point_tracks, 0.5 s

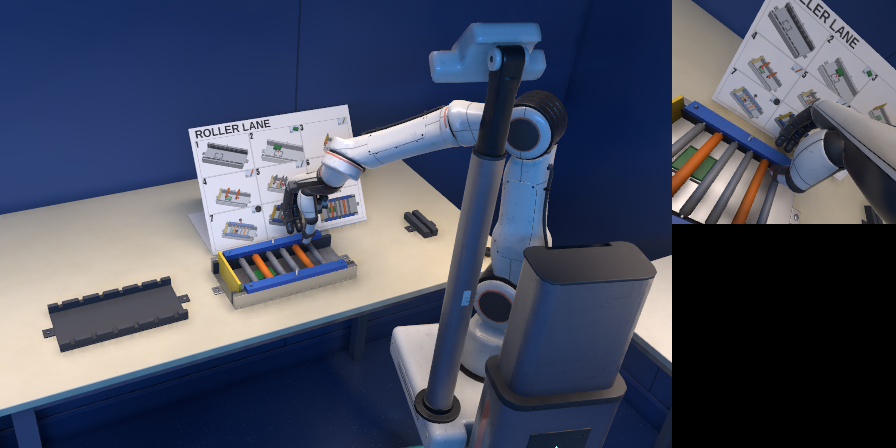R -85 18 1774, -10 84 53, -46 -51 73, 34, tips 21 39 177, 34 94 178, 9 94 178, -14 58 88, -31 56 80. Base. Camera 1054, 7 -83 -55
0: (303.0, 186.6, 1.711)
1: (304.3, 236.4, 1.754)
2: (294.5, 224.6, 1.794)
3: (0.021, 0.039, 0.177)
4: (0.034, 0.094, 0.178)
5: (0.009, 0.094, 0.178)
6: (-0.014, 0.058, 0.088)
7: (-0.031, 0.056, 0.080)
base: (0.000, 0.000, 0.000)

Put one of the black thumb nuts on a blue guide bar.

0: (309.2, 172.1, 1.697)
1: (310.8, 222.7, 1.741)
2: (300.2, 211.2, 1.780)
3: (0.021, 0.038, 0.177)
6: (-0.014, 0.058, 0.094)
7: (-0.031, 0.056, 0.084)
